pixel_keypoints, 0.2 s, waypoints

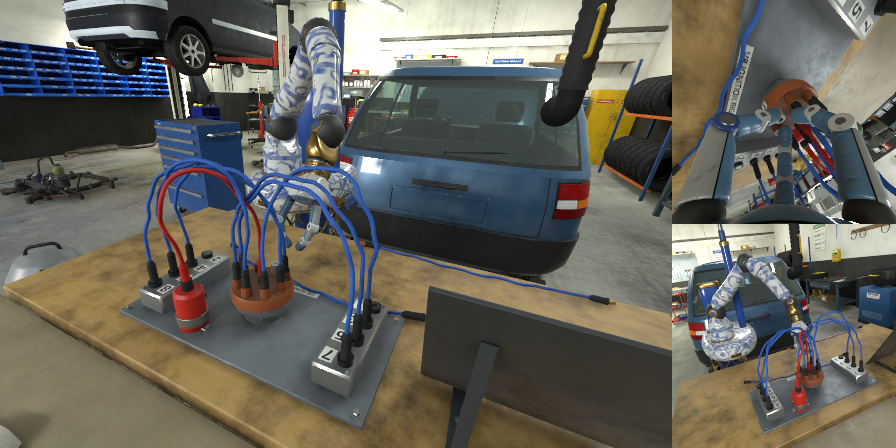R -81 43 636, -25 96 -8, -43 -18 -88, 16, tips 0 -13 143, 13 10 144, -15 10 145. Base. Camera 432, 3 -92 -39

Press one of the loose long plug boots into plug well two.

R478440509469522516457518504t500493503i505501503m497501502 B500500500
